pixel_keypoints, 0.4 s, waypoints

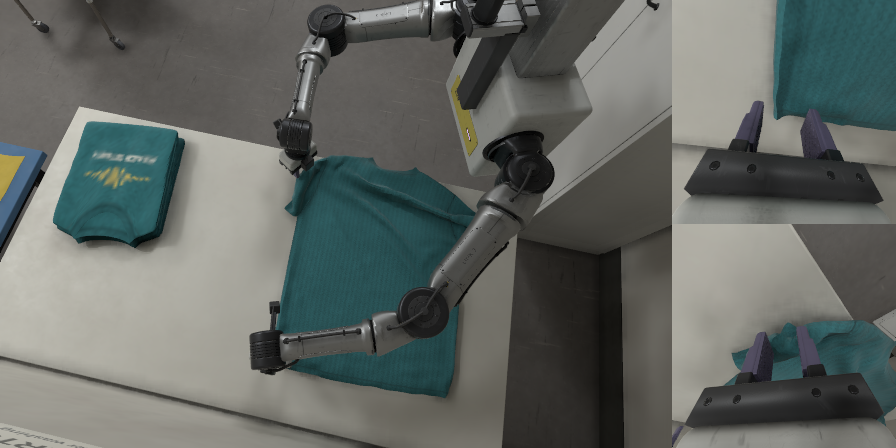R -105 -164 1203, -3 33 94, 71 -66 26, 32. L -147 320 1031, -3 34 94, 98 19 -4, 48. Base. Camera 1138, 3 -34 -94

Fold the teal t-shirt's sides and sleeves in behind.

R462391529459429527468414526 L436689533454697530428688530
